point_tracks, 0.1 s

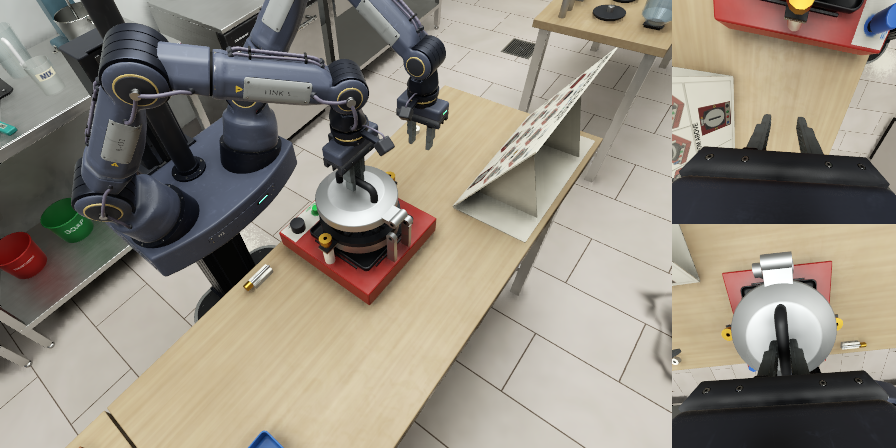R 39 -89 869, 11 62 78, -66 63 -40, 16. L 209 -205 1042, 12 62 78, -80 -41 44, 36. Base. Camera 1692, -12 -61 -78
0: (349.3, 134.6, 0.776)
1: (359.6, 174.9, 0.877)
2: (348.5, 185.1, 0.862)
10: (421.6, 99.1, 0.949)
11: (409.6, 136.5, 1.055)
12: (429.9, 143.8, 1.030)
base: (0.000, 0.000, 0.000)

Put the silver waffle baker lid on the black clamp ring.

0: (351.6, 137.4, 0.785)
1: (359.8, 178.9, 0.883)
2: (353.5, 184.7, 0.875)
10: (421.4, 99.1, 0.948)
11: (409.5, 136.5, 1.054)
12: (429.7, 143.8, 1.029)
